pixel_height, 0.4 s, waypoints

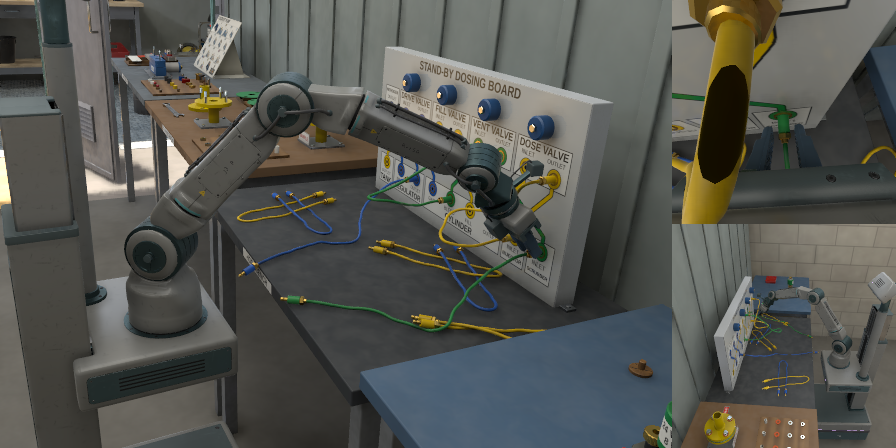R 397 495 1152, 58 77 26, 39 1 -92, 25. Base. Camera 604, 2 37 93, 100 -4 0

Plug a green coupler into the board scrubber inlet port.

R506220175498519502500 B500500500
